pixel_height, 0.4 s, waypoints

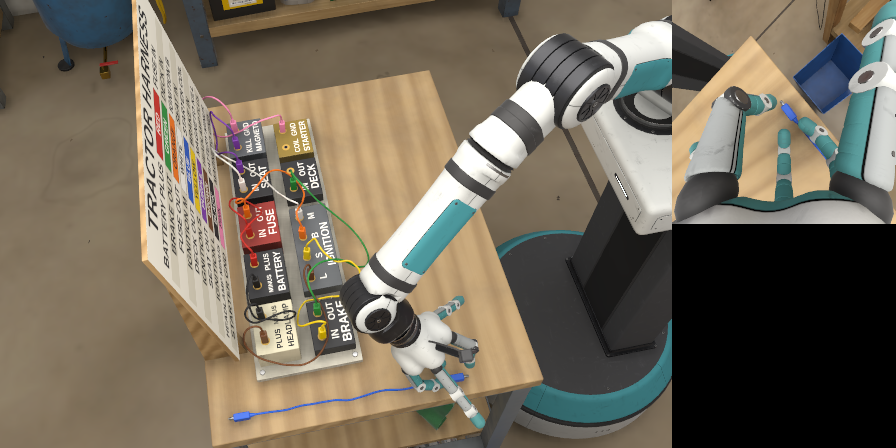R 142 1118 438, 55 83 -8, -83 55 -9, 39, tips 0 -28 146, 112 -36 130, 16 22 146, -16 23 146, -111 -36 130. Base. Camera 1171, -4 84 55, 100 5 0

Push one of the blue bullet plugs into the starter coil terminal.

R453367048498499497501t500501500i501499499m500500500r499500500l498499499
